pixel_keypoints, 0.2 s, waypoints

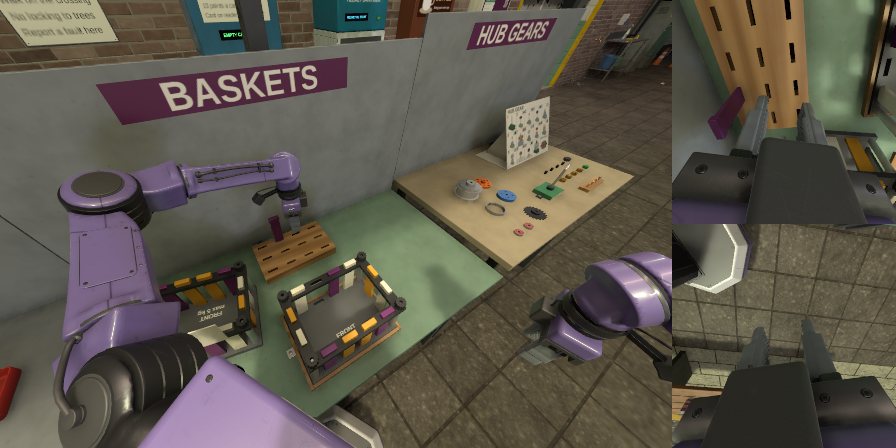R 369 227 421, 0 71 71, 66 -53 53, 38. L -132 -2 727, 0 69 73, 21 71 -67, 34. Base. Camera 1510, 0 -71 -71

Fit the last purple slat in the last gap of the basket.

R743639501 L440445541448496538445480533 B500500500
